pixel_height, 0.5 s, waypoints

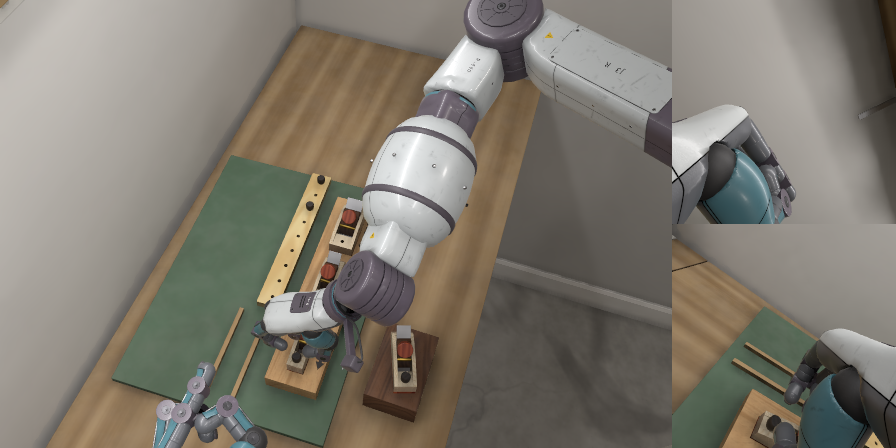R -56 1038 493, 0 100 0, -95 0 31, 12, tips 24 35 133, 26 81 135, 8 54 93. L -131 698 296, 5 -17 98, 100 1 -4, 0, tips 29 -54 100, 26 -60 154, 8 -54 93. Base. Camera 1130, 1 81 58, 100 -1 0

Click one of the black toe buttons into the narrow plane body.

R283349079501501500501t500499500i501500500m501501500 L207379432500500500500t500500500i500500500m500500500 B500500500
